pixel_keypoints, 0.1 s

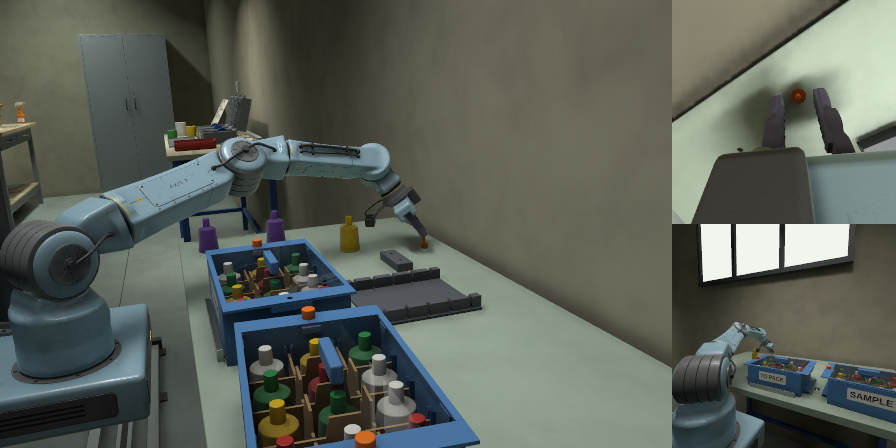R 203 10 1355, 61 78 16, -5 24 -97, 28. Base. Camera 401, -4 -97 -25

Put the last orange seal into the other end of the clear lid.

R555450500 B500500500
